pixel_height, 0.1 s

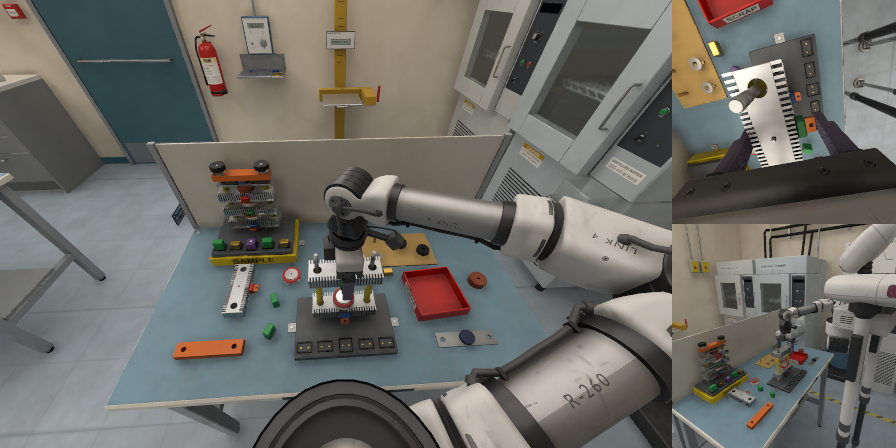R 22 451 309, 0 100 0, 5 0 -100, 81. Base. Camera 646, 0 69 72, 100 0 0

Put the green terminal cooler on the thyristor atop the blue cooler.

R344283163500500500487 B500500500
